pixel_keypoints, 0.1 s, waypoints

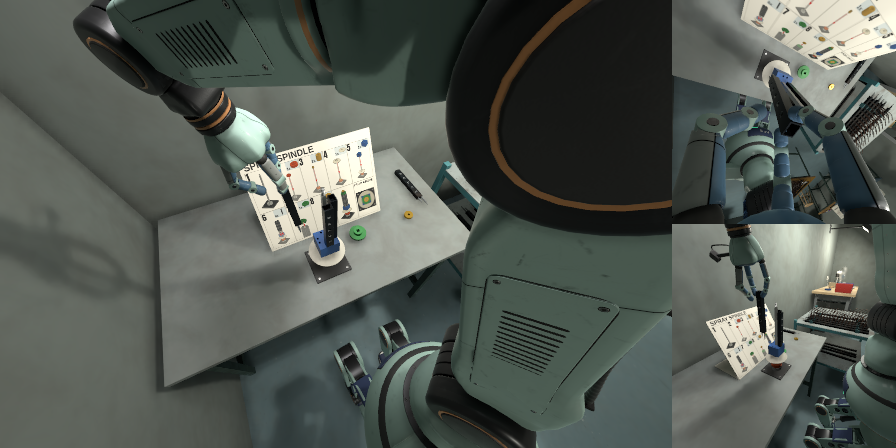R -115 -80 453, 29 40 87, 89 -45 -9, 28, tips 0 -31 147, 16 5 150, -17 5 150. Base. Camera 728, 0 -56 -83

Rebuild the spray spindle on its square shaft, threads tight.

R408379525438450517453438520i486499495m514498495 B501501500
